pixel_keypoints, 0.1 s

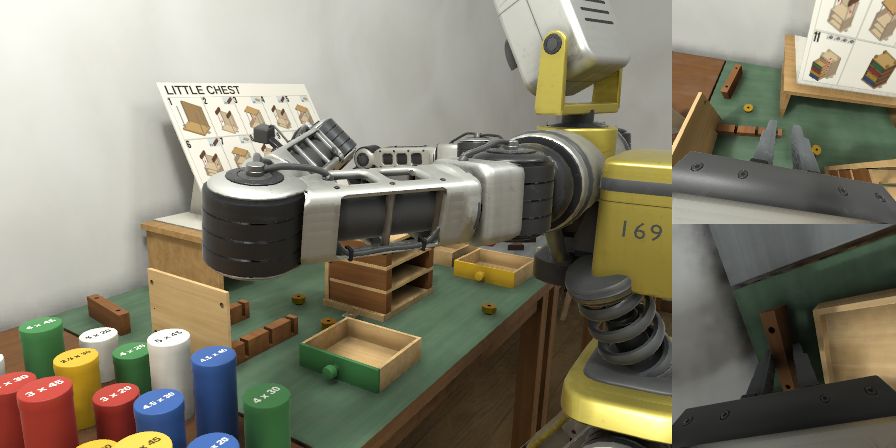R 12 4 1499, -35 81 47, 72 55 -42, 25. L -126 2 885, -55 50 67, 69 -17 70, 20. Base. Camera 383, 0 -97 -23

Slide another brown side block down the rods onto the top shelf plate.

R520444500500498497505503503 L458438500 B500500500
